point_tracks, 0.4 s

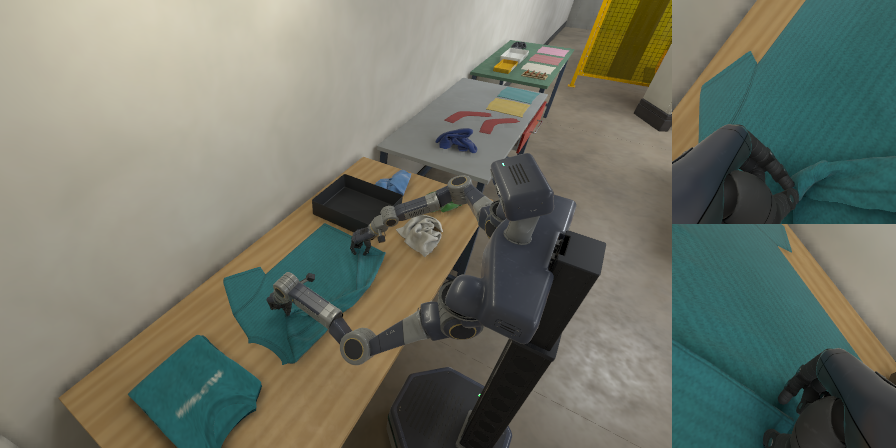R 107 129 1667, 0 77 64, -99 -7 9, 16, tips 15 25 125, 16 68 125, 7 44 74, -10 40 66, -21 39 59. L -185 330 1398, 12 86 50, 56 35 -75, 0, tips 16 -41 122, 16 -54 124, 7 -45 63, -10 -43 56, -22 -42 51. Base. Camera 1987, 0 -77 -64
0: (360.0, 231.7, 1.590)
1: (362.9, 252.1, 1.666)
2: (354.8, 251.5, 1.669)
3: (0.015, 0.025, 0.125)
4: (0.016, 0.068, 0.125)
5: (0.007, 0.044, 0.074)
6: (-0.010, 0.040, 0.066)
7: (-0.021, 0.039, 0.059)
10: (279.4, 286.4, 1.338)
11: (287.0, 312.5, 1.391)
12: (284.5, 309.7, 1.405)
13: (0.016, -0.041, 0.122)
14: (0.016, -0.054, 0.124)
15: (0.007, -0.045, 0.063)
16: (-0.010, -0.043, 0.056)
17: (-0.022, -0.042, 0.051)
base: (0.000, 0.000, 0.000)

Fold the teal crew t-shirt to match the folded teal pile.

0: (360.6, 232.0, 1.590)
1: (361.7, 252.3, 1.667)
2: (357.3, 251.9, 1.668)
3: (0.017, 0.049, 0.117)
4: (0.019, 0.048, 0.119)
5: (0.007, 0.044, 0.071)
6: (-0.010, 0.040, 0.063)
7: (-0.021, 0.039, 0.058)
10: (279.4, 286.4, 1.338)
11: (287.0, 312.6, 1.391)
12: (284.5, 309.7, 1.406)
13: (0.020, -0.073, 0.104)
14: (0.024, -0.022, 0.104)
17: (-0.021, -0.041, 0.052)
